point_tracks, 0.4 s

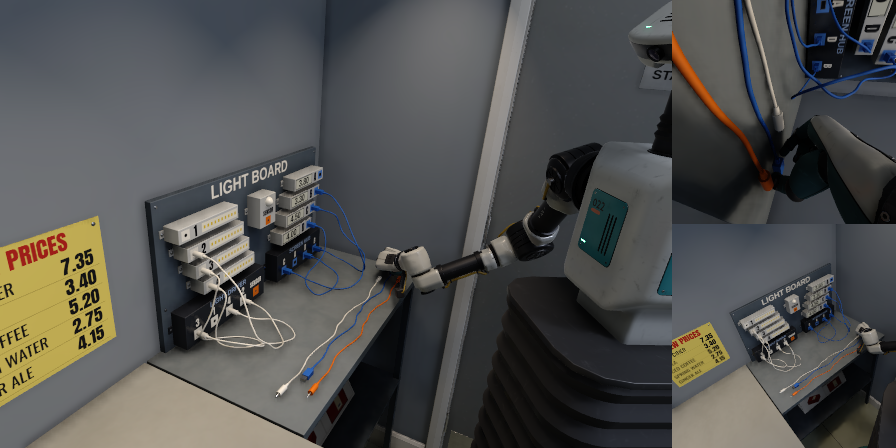R 186 159 1474, 28 35 89, -89 -25 38, 13, tips 14 27 124, 15 67 125, 7 43 74, -10 40 66, -21 39 60. Base. Camera 701, 6 -92 -38
0: (384.0, 260.7, 1.366)
1: (395.2, 271.9, 1.467)
2: (385.9, 269.0, 1.480)
3: (0.014, 0.027, 0.124)
4: (0.015, 0.067, 0.125)
5: (0.007, 0.043, 0.074)
6: (-0.010, 0.040, 0.066)
7: (-0.021, 0.039, 0.060)
base: (0.000, 0.000, 0.000)

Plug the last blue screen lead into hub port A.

0: (384.1, 261.5, 1.367)
1: (394.6, 272.3, 1.469)
2: (387.0, 269.9, 1.479)
3: (0.015, 0.031, 0.124)
4: (0.015, 0.062, 0.125)
5: (0.006, 0.044, 0.073)
